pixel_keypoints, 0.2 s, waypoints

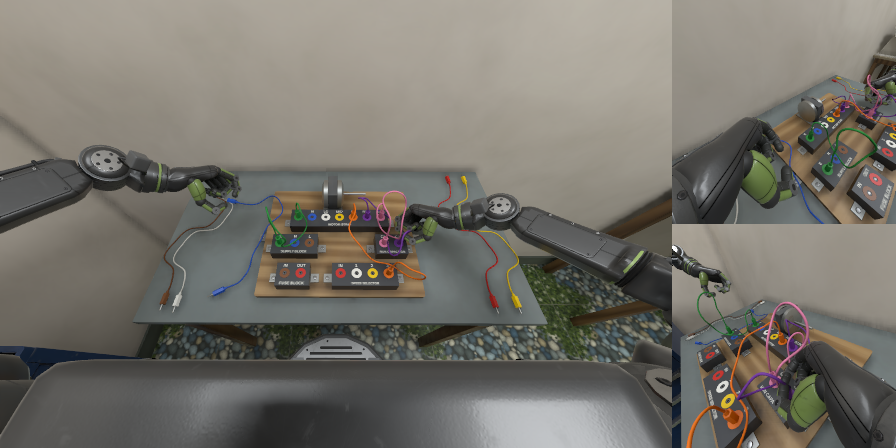R 164 35 590, -64 70 33, -52 -71 48, 0, tips 19 37 104, 20 47 105, 6 44 67, -10 41 59, -21 40 54. L -250 -50 552, 53 66 53, -42 75 -50, 12, tips 17 -28 107, 17 -66 108, 6 -44 74, -10 -40 66, -22 -39 60. Base. Head 0 56. Camera 585, 0 -56 -83

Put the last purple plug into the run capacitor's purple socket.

R596476521563529519558520519t499502500i500497499m500500503r500501502l500500502 L354409501391476497402459504t500500500i500500500m500500500r500500499l501500499 E500499
